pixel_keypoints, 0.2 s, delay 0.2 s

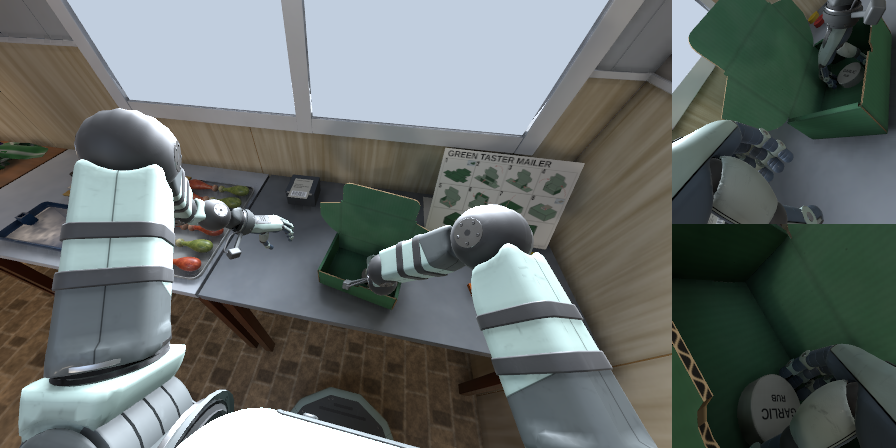R 111 165 756, 1 62 79, 12 -78 61, 73, tips 12 -6 104, 18 80 105, 3 79 106, -10 74 103. L -161 51 676, 13 60 79, -87 44 -19, 45, tips 13 -11 104, 18 -67 105, 3 -68 105, -11 -68 102. Base. Camera 696, 0 -65 -76

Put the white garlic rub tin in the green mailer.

R537547500533597496533554504t501501500i500503500m500503500r500508500 Lt500500500i500500500m500500500r500500500 B500500500
